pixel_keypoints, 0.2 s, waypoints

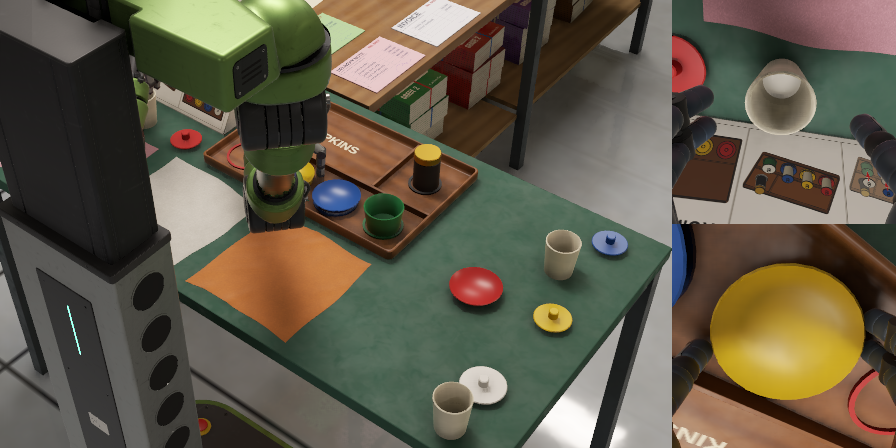R -92 -110 2142, 1 74 67, -100 0 1, 101, tips 0 -59 145, 12 60 147, -12 60 146. L -440 -319 2223, 1 74 68, -83 -37 41, 92, tips 0 55 146, 12 -55 147, -12 -55 147. Base. Camera 2168, -1 -74 -67

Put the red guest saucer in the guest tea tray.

R453351500487420500424420500t500492500i500506500m500506500 L290209500278267501318293499t500500500i500500500m500500500 B500500500
